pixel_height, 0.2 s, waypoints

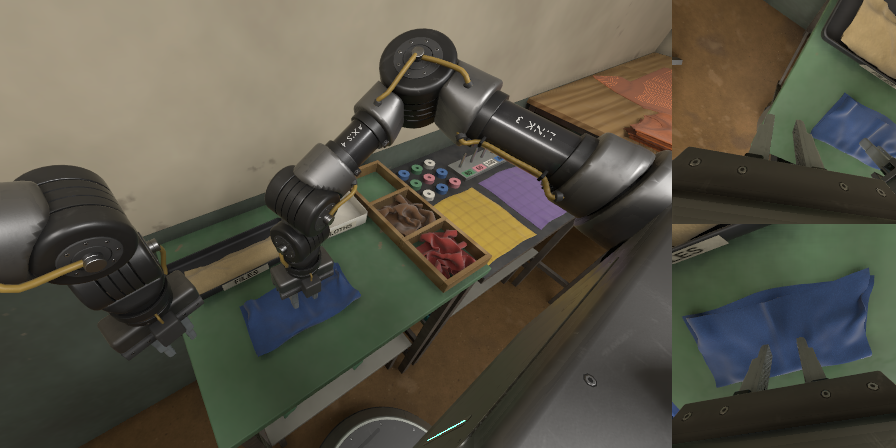R -41 581 318, 0 100 0, 85 0 52, 34. L -230 493 189, 0 100 0, 65 0 76, 26. Base. Camera 615, 3 74 67, 100 -5 0

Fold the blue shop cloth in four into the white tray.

R313286053500500500500 L178339122
